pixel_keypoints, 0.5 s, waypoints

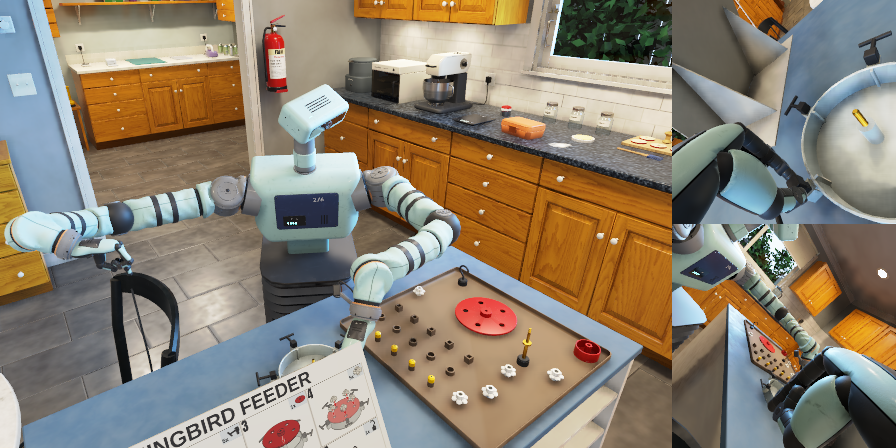R -464 107 1022, 43 79 44, 90 -43 -12, 0, tips 18 37 67, 15 40 105, 5 37 63. L 33 304 948, 3 89 45, 34 -43 83, 3, tips 13 -27 104, 13 -48 105, 6 -38 53. Base. Camera 752, -1 -89 -45

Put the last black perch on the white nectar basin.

Rt501500500i500500500m500500500 L514655506516719503513728509t501491498i502508497m500500500 B500500500
